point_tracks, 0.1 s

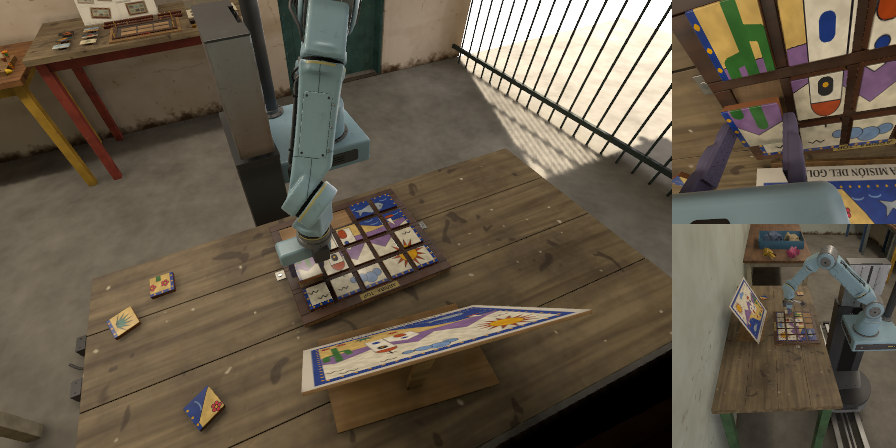R -39 84 733, 4 66 75, 92 -31 23, 51. Base. Camera 656, -4 -66 -75
0: (312.1, 225.5, 0.643)
1: (301.5, 267.2, 0.725)
2: (332.1, 256.2, 0.741)
base: (0.000, 0.000, 0.000)

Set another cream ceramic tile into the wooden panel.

0: (312.5, 225.3, 0.645)
1: (302.9, 266.6, 0.727)
2: (331.4, 256.3, 0.742)
